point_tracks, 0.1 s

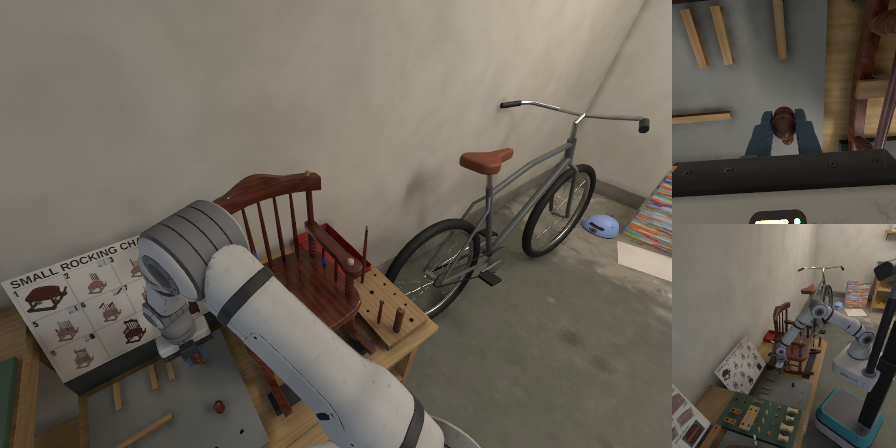R -364 349 782, 0 77 64, 82 -37 44, 24. Base. Camera 907, 0 -77 -64
0: (180.9, 331.8, 0.705)
1: (187.4, 361.0, 0.772)
2: (204.5, 351.7, 0.792)
base: (0.000, 0.000, 0.000)

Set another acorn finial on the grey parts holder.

0: (188.7, 351.1, 0.720)
1: (198.9, 375.5, 0.792)
2: (206.5, 371.1, 0.801)
